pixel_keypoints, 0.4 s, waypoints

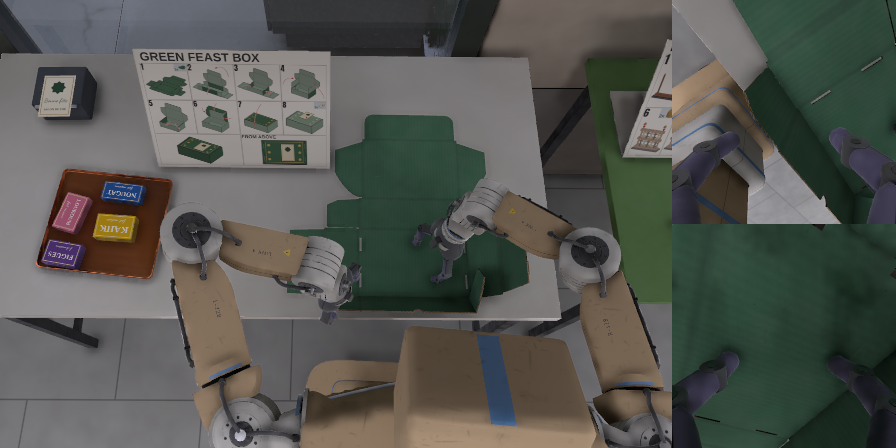R 207 81 1331, -26 43 86, 40 86 -31, 76, tips 0 -47 146, 0 46 147. L 16 151 1211, 16 24 96, 51 -85 13, 76, tips 0 47 146, 0 -46 147. Base. Camera 1297, 1 -34 -94

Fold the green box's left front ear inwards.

R610522508578526508597581508t500501500i500499500 L492607511512587511492652508t500499500i500500500 B500500500
